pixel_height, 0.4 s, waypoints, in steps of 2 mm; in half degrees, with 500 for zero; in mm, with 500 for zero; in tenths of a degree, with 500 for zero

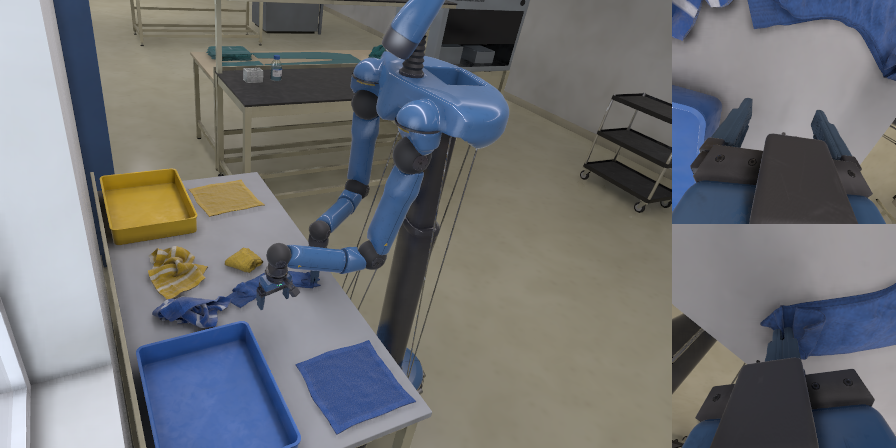R 46 1209 1491, 0 100 0, -100 0 -5, 4. L -90 1118 1250, -6 98 20, 81 -7 58, 86. Base. Camera 2045, 6 54 84, 99 -11 0

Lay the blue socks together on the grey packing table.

R314278417500500499499 L272298463 B500500500
